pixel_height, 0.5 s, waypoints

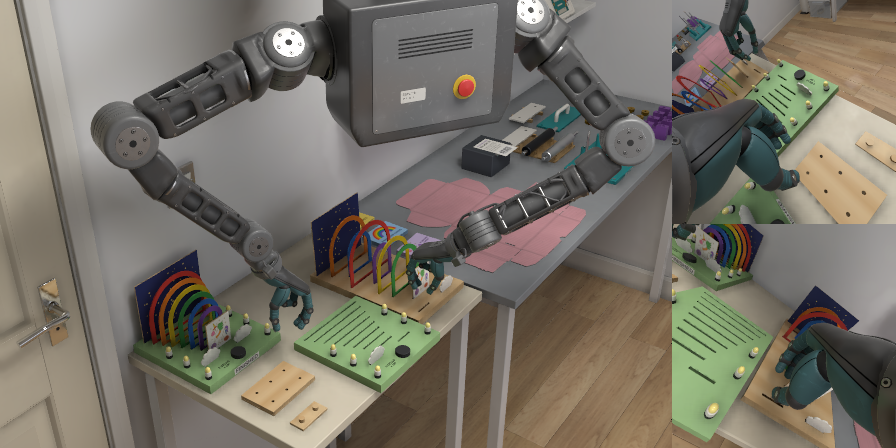R 172 1143 1677, -11 99 6, -80 -12 58, 20, tips 15 29 124, 24 64 125, 6 64 125, -10 40 66. L -131 1111 1499, -15 97 -19, -82 -24 -52, 40, tips 15 -19 124, 24 -74 125, 6 -74 125, -10 -40 66. Base. Camera 1244, -1 50 87, 100 3 0

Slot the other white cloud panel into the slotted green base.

R445266091502504501501t500500500i500500500m500500500r500500499 L287323133500500500500t500500500i500500500m500499500r500499499 B500500500
